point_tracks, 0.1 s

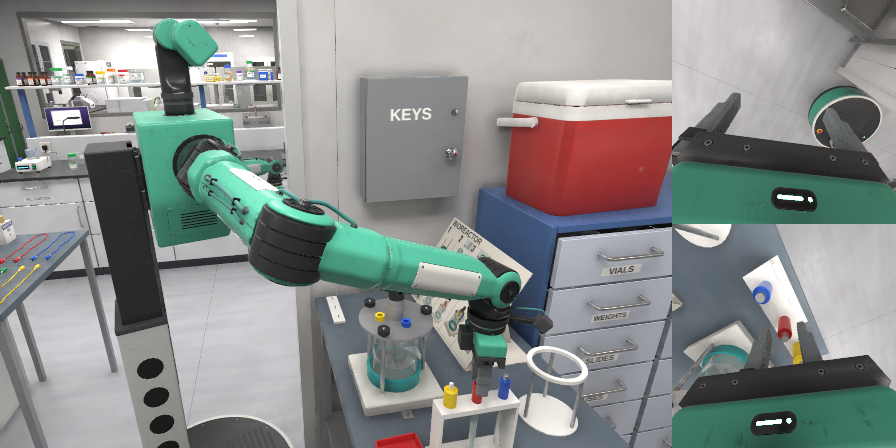R 270 296 788, 1 94 33, -11 33 -94, 34. L -272 -62 1925, 2 94 35, 44 30 -84, 110. Base. Camera 736, -2 -94 -35
0: (485.3, 325.3, 0.748)
1: (475.7, 370.7, 0.813)
2: (481.7, 390.4, 0.762)
10: (274.1, 184.2, 1.883)
11: (280.5, 213.6, 1.870)
12: (271.4, 205.8, 1.980)
base: (0.000, 0.000, 0.000)

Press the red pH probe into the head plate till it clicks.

0: (484.5, 329.9, 0.751)
1: (475.1, 374.9, 0.816)
2: (481.0, 394.6, 0.766)
10: (274.0, 184.2, 1.883)
11: (280.4, 213.6, 1.870)
12: (271.3, 205.7, 1.979)
